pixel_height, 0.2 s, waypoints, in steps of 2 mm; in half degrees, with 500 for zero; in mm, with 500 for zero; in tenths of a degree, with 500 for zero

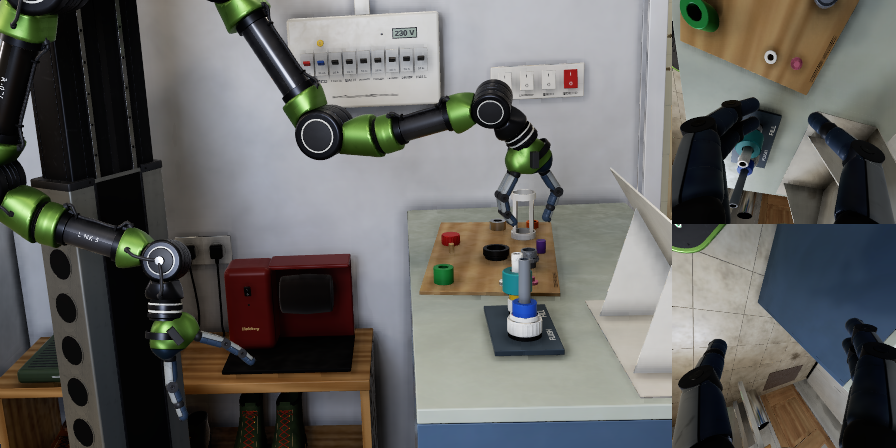R -250 666 1459, 55 83 -4, 78 -50 38, 126, tips 0 -75 146, 12 74 147, -12 74 147. L 353 455 1704, 0 100 0, 99 0 12, 54, tips 0 36 146, 12 -35 147, -12 -35 146. Base. Camera 1500, -1 26 97, 100 5 0

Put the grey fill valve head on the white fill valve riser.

R213383417t500500500i500500500m500500500 L529215513500493500501t500500500i500500500m500500500 B500500500
